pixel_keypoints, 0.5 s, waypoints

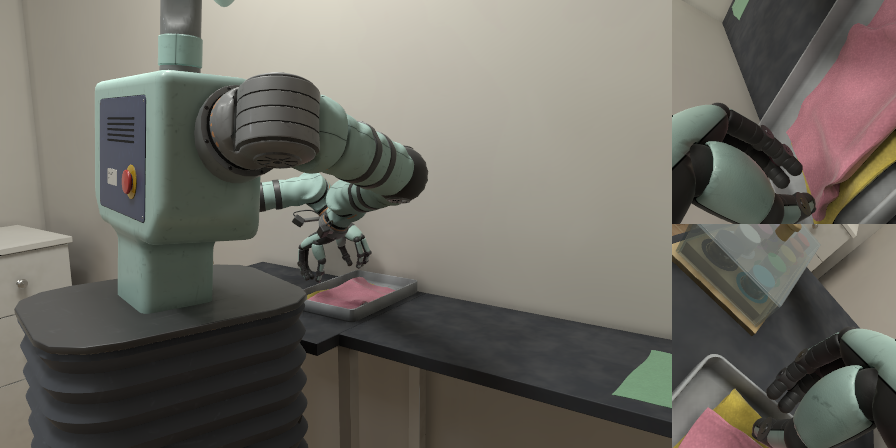R -50 116 1381, 3 98 18, -74 -11 67, 15, tips 12 25 104, 17 53 105, 4 52 105. L 44 92 1497, 15 93 34, -81 -8 58, 15, tips 13 -26 104, 18 -53 105, 3 -54 106. Base. Camera 429, -2 -98 -18

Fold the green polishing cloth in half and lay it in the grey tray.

R479473489487555487474551491t500500500i501501500m500501500 L510464486512534485522536488t500500500i500500500m500500500 B500500500
